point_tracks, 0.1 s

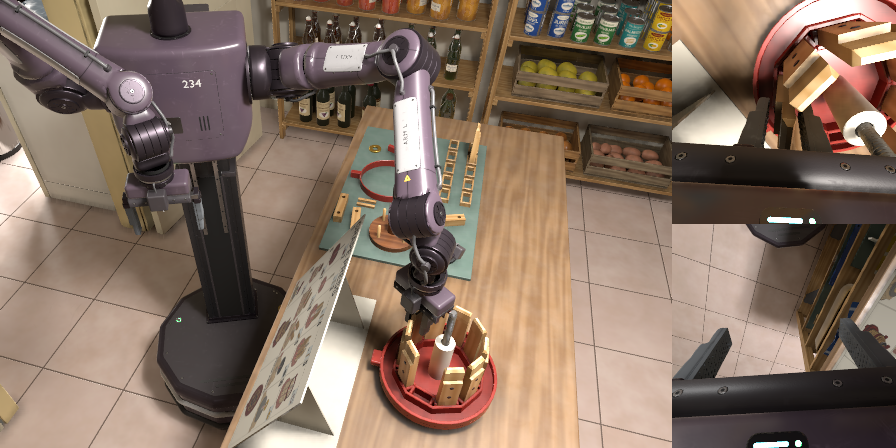R -330 2 1080, -2 72 70, 99 -9 12, 110. L 161 194 1078, -2 72 70, 63 55 -55, 29. Base. Camera 1856, 2 -72 -70
0: (155.6, 176.9, 0.997)
1: (134.3, 226.9, 1.072)
2: (201.7, 221.0, 1.088)
10: (424.7, 282.3, 0.995)
11: (425.3, 329.3, 1.065)
12: (407.7, 313.2, 1.092)
base: (0.000, 0.000, 0.000)

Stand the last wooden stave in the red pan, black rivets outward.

0: (155.5, 176.7, 0.997)
1: (134.2, 226.7, 1.073)
2: (201.6, 220.9, 1.088)
10: (426.1, 274.1, 0.980)
11: (426.6, 322.5, 1.050)
12: (408.8, 306.3, 1.077)
